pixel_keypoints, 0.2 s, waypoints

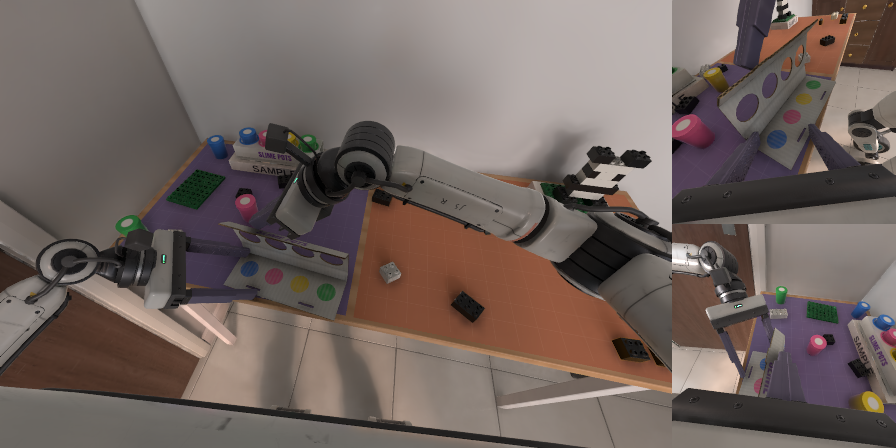R -141 -6 479, -68 28 68, 27 -76 59, 0. L -186 99 540, 73 18 66, 33 76 -57, 89. Base. Camera 503, 0 -62 -78

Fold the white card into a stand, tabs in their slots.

R455491493415527493420515493 L348566514414611510407540517 B500500500
